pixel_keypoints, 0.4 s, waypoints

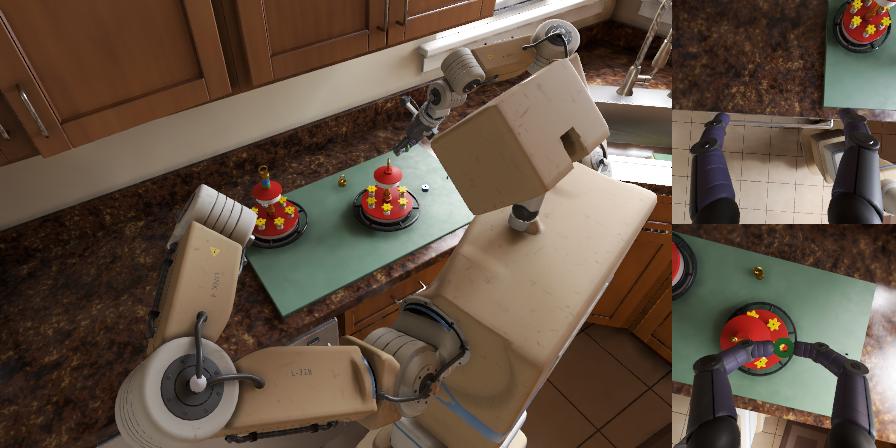R 188 -205 1208, -27 39 88, 74 -50 45, 16, tips 0 -17 129, 0 16 131. L -237 101 798, -24 37 90, 81 -44 39, 126, tips 0 75 146, 0 -74 147. Base. Camera 917, -4 -71 -70

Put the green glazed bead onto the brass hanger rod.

R576358466555399471559394466t500505498i500491495 L366554498405554498331614498 B500500500
